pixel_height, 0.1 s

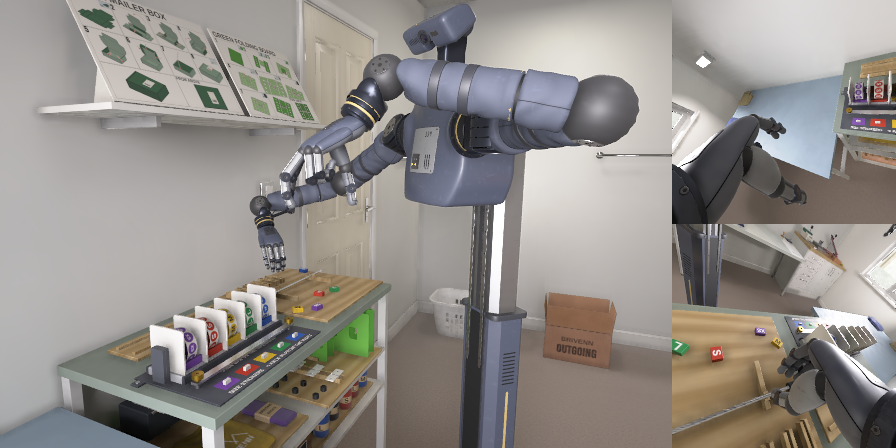R -190 375 1451, 11 99 2, 36 -2 -93, 25, tips 15 28 124, 21 66 125, 4 69 125, -12 69 122, -27 71 109. L -24 77 738, 0 100 0, 96 0 29, 90, tips 15 6 124, 24 -99 125, 7 -99 125, -10 -40 66, -21 -39 60. Base. Camera 492, 0 16 99, 100 0 0

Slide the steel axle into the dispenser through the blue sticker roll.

R280268103501471498502t500498500i500501500m500499500r500501500l500500500 L321198415500500500499t500500500i500500500m500500500r500500500l500500500 B500500500
